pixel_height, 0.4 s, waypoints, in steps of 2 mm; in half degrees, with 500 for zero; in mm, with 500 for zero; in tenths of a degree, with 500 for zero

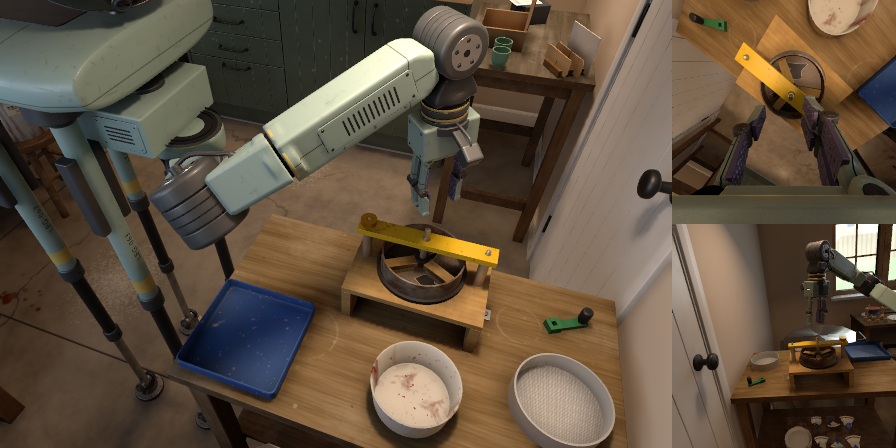R 158 474 535, 10 100 1, -94 9 -32, 47. Base. Camera 1541, -1 71 70, 100 1 0

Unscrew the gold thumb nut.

R393179539502533507500 B500500500
